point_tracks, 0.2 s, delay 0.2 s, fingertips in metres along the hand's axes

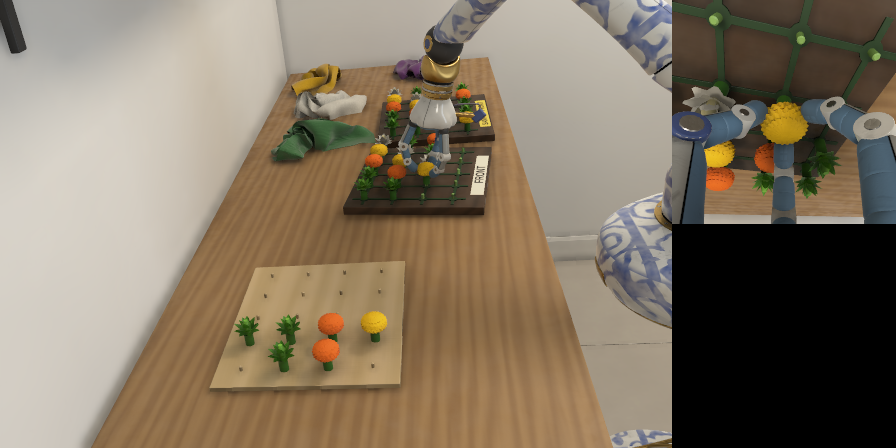R 185 -118 1502, -7 89 46, -52 36 -78, 32, tips 0 -23 146, 21 12 146, -21 12 146. Base. Camera 663, -11 -88 -45
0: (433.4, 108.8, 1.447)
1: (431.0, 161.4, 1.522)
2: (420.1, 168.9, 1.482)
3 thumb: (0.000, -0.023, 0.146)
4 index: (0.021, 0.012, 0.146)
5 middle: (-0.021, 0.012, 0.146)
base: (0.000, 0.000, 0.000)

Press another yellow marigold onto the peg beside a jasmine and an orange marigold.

0: (433.9, 117.2, 1.455)
1: (429.7, 170.3, 1.523)
2: (422.4, 175.6, 1.496)
3 thumb: (0.000, -0.005, 0.137)
4 index: (-0.002, -0.002, 0.132)
5 middle: (0.001, -0.001, 0.134)
